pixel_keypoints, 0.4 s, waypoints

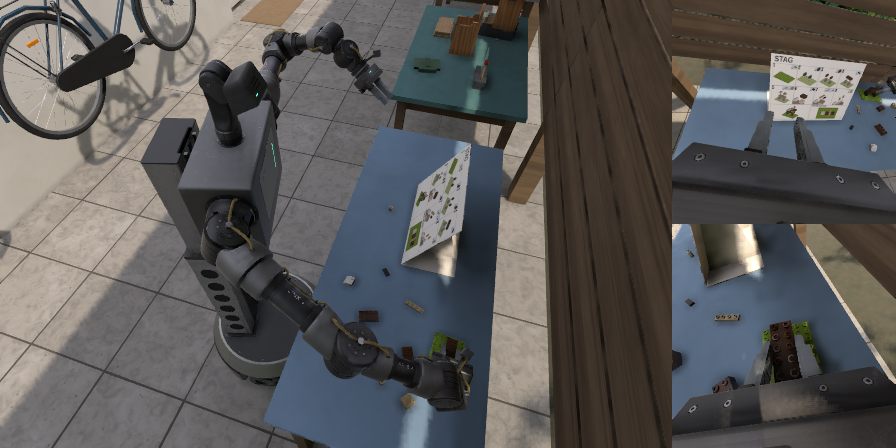R 338 376 1107, 30 -20 93, 93 30 -23, 31. L 184 -454 1351, 71 67 20, -49 69 -54, 30. Base. Camera 1170, 0 -62 -79

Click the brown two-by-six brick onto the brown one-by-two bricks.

R612723499605683498619692500 L526274500 B500500500
